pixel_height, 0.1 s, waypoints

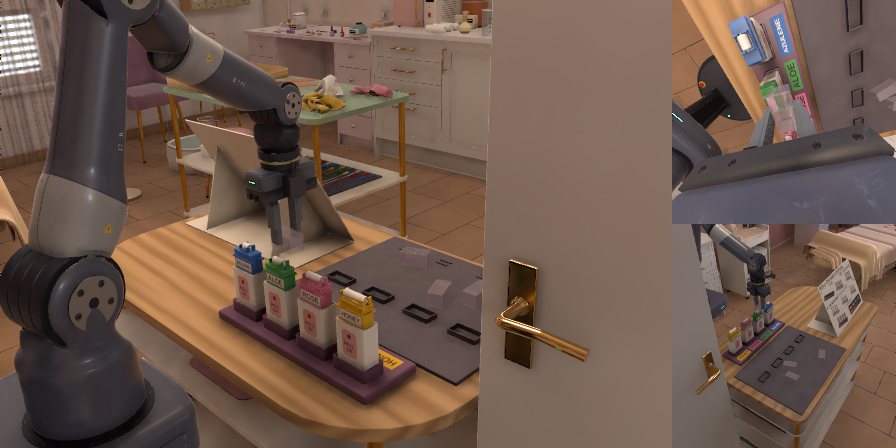R -106 450 1066, 1 100 1, 77 -1 64, 29. Base. Camera 647, -2 38 93, 100 5 0

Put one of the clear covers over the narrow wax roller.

R277237195499494501472 B501500500
